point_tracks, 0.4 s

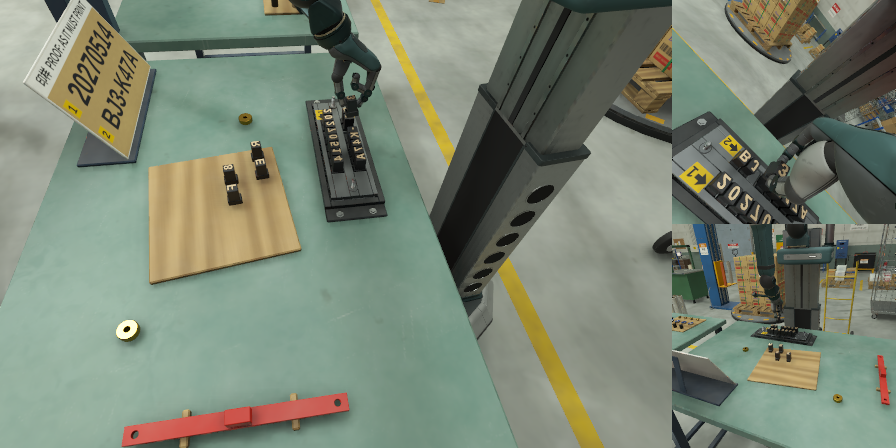R 31 -245 747, -14 66 73, 97 -4 23, 8, tips 15 31 123, 16 62 124, 7 45 63. Base. Camera 555, 4 -60 -80
0: (362.5, 38.5, 0.659)
1: (344.1, 99.9, 0.744)
2: (357.4, 100.4, 0.750)
3: (0.015, 0.031, 0.123)
4: (0.016, 0.062, 0.124)
5: (0.007, 0.045, 0.063)
base: (0.000, 0.000, 0.000)

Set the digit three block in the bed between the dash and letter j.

0: (362.3, 43.4, 0.666)
1: (345.9, 103.7, 0.752)
2: (355.5, 104.0, 0.756)
3: (0.017, 0.039, 0.121)
4: (0.017, 0.053, 0.121)
